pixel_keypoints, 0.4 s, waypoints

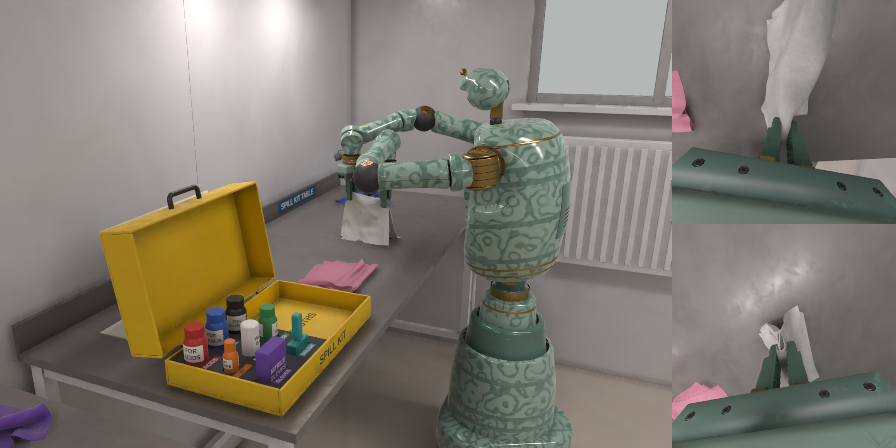R 55 -99 2097, 0 96 29, 67 -22 71, 11. L 170 -70 1998, 0 96 29, 66 -22 72, 10. Base. Camera 667, -1 -96 -30

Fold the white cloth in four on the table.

R515396495512446498517444493 L543406485545457483540459488 B500500500
